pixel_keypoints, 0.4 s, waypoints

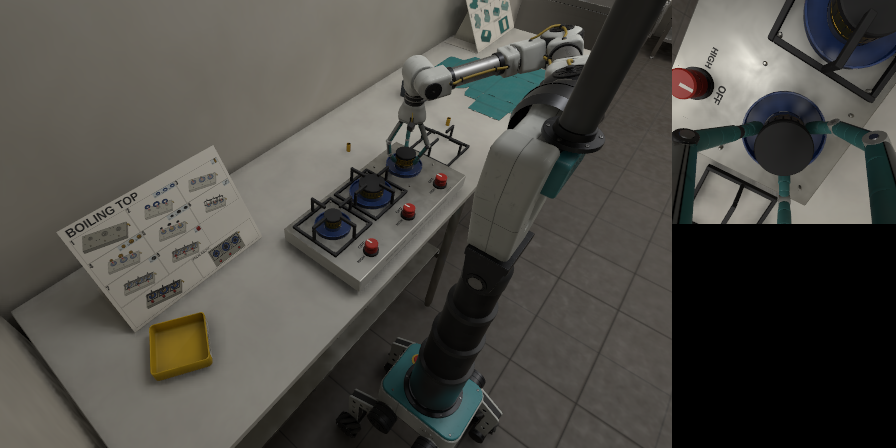R 226 -218 1358, -1 68 73, -76 -48 44, 58, tips 0 -35 199, 30 19 199, -30 18 199. Base. Camera 946, 1 -68 -73

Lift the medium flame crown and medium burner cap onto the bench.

R558328488562383492546372487t500521496i475483492m525485492 B500499500
